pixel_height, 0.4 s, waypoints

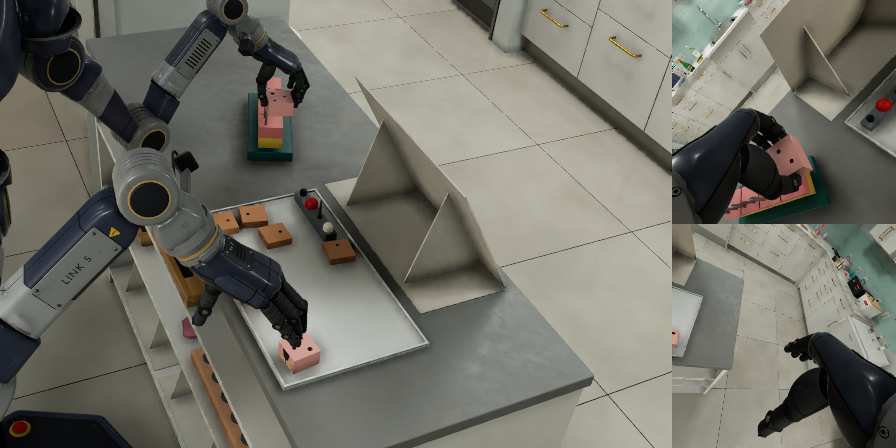R -35 790 779, 0 100 0, 100 0 0, 96, tips 15 -12 123, 21 106 124, 4 106 125, -13 107 122, -28 104 102. L -25 985 1622, 0 100 -1, -98 0 -19, 47, tips 15 -15 124, 21 -77 126, 4 -77 125, -13 -77 122, -28 -73 109. Base. Camera 1151, 6 63 78, 100 -9 0

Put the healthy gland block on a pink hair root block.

R247319361 L273091157500512500485t500487498i500508499m500504500r500503500l500500500 B500500500
